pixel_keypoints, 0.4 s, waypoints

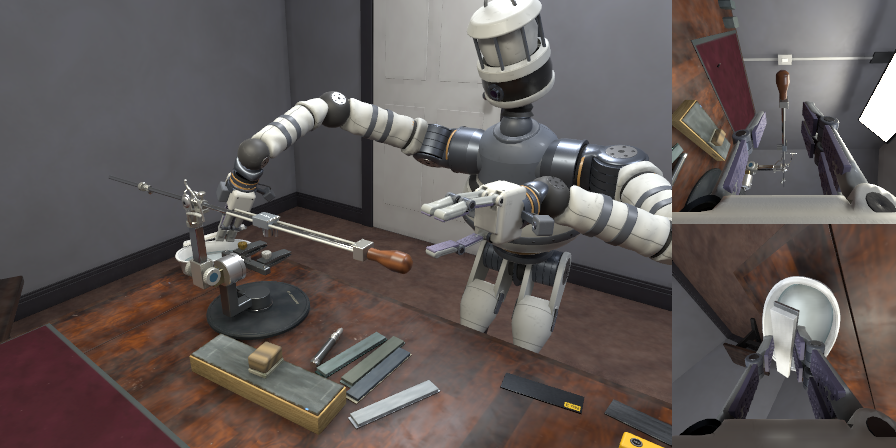R -271 15 1185, -40 72 57, 32 69 -65, 24. L 146 9 675, -85 23 -48, -3 -93 -38, 46. Camera 555, -3 -92 -38

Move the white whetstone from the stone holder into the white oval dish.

R405469514389518505391527519 L661481500604475500602540500
